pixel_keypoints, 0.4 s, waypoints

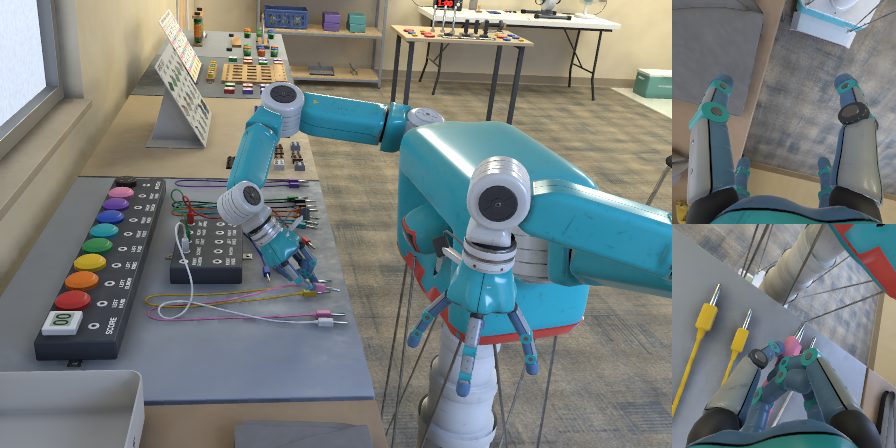R -48 116 1365, 63 73 26, -8 40 -91, 8, tips 0 -8 126, -12 0 96, 0 13 123, 17 0 76. L 168 159 845, -6 91 41, 31 -38 87, 126, tips 0 73 123, 73 0 123, 0 -73 123, -73 0 123. Base. Camera 1506, 6 -91 -41

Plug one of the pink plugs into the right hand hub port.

R422443517437518526436525532t500522486i494500488m500478487r500500504 L648562500 B500500500
